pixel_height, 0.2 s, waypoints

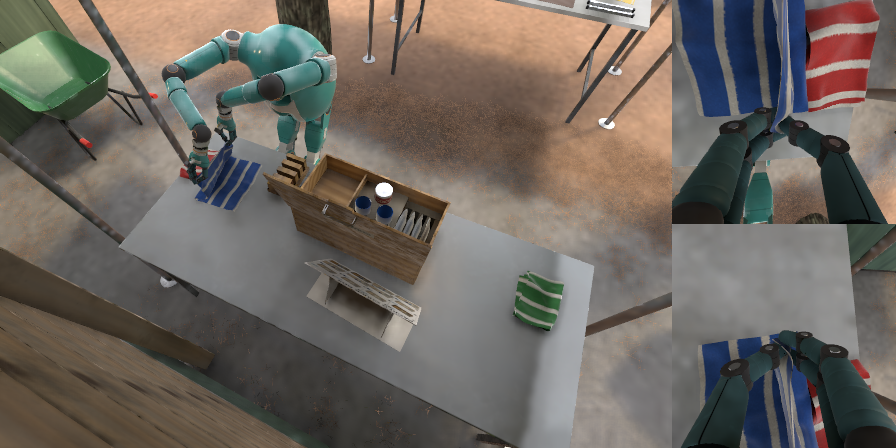R -659 1241 933, -35 87 -35, -88 -18 43, 0, tips 0 -2 146, 12 3 146, -12 4 147. L -561 1246 1166, -23 97 -11, -89 -16 43, 0, tips 0 2 144, 12 -4 147, -12 -2 147. Base. Camera 1382, -3 87 49, 100 3 0

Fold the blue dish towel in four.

R201183125498499497501t500529480i500478487m500475485 L230143120494500494501t500474482i500523487m500523486 B500500500
